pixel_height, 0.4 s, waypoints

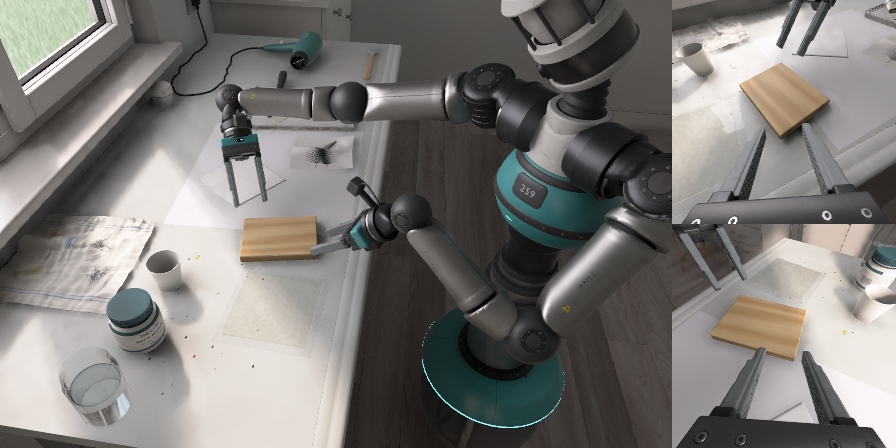R -188 700 859, 21 65 -73, -97 1 -26, 50. L -23 703 728, -66 65 38, 51 0 86, 50. Camera 756, 0 67 74, 100 0 0

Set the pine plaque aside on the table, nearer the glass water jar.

R249203043500500500500 L322244040500499500500
